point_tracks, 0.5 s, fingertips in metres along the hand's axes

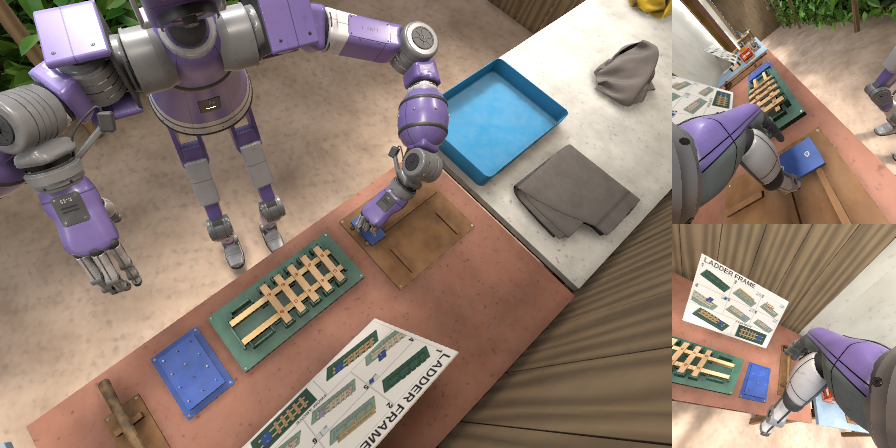R -334 38 605, -7 42 90, 41 84 -36, 96, tips 15 -12 123, 21 106 124, 4 106 125, -13 107 122. L 91 -4 1022, -8 42 91, 76 -56 33, 39, tips 15 -9 125, 15 -84 125, 6 -43 74, -10 -40 66. Base. Camera 1770, 8 -42 -90
0: (82.6, 213.3, 0.497)
1: (114.4, 216.7, 0.626)
2: (130.4, 280.2, 0.584)
3 thumb: (0.015, -0.012, 0.123)
4 index: (0.021, 0.106, 0.124)
5 middle: (0.004, 0.106, 0.125)
6 ring: (-0.013, 0.107, 0.122)
10: (377.5, 200.3, 0.913)
11: (377.5, 215.4, 1.031)
12: (361.0, 227.9, 1.012)
13 thumb: (0.015, -0.009, 0.125)
14 index: (0.015, -0.084, 0.125)
15 middle: (0.006, -0.043, 0.074)
16 ring: (-0.010, -0.040, 0.066)
base: (0.000, 0.000, 0.000)

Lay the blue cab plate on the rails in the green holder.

0: (82.6, 213.4, 0.497)
1: (114.4, 216.7, 0.626)
2: (130.5, 280.3, 0.584)
10: (374.7, 206.9, 0.941)
11: (375.4, 221.1, 1.059)
12: (359.2, 233.4, 1.040)
15 middle: (0.006, -0.043, 0.075)
